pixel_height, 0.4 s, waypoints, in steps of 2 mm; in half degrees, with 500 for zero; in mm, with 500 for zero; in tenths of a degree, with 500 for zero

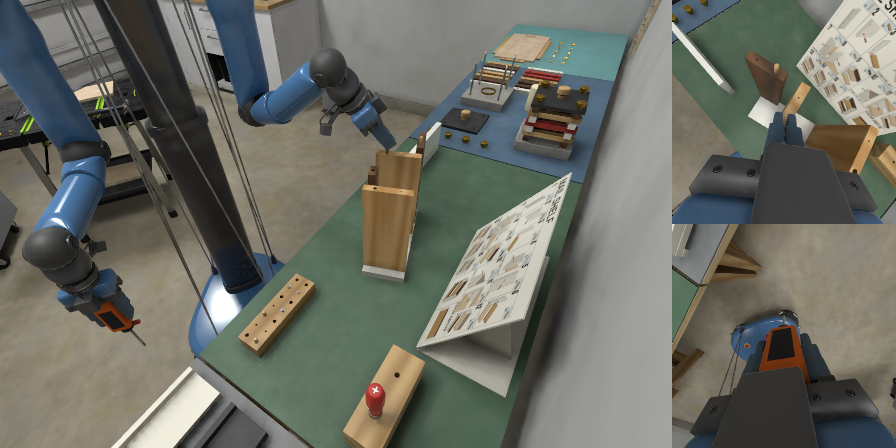R -533 652 412, 0 100 0, -95 0 -30, 46. L 93 449 728, 57 82 5, 10 0 -100, 6. Base. Camera 1557, -5 70 71, 100 7 0

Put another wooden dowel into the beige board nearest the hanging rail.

R114314453500499501491 L387142552501501500494 B499501500
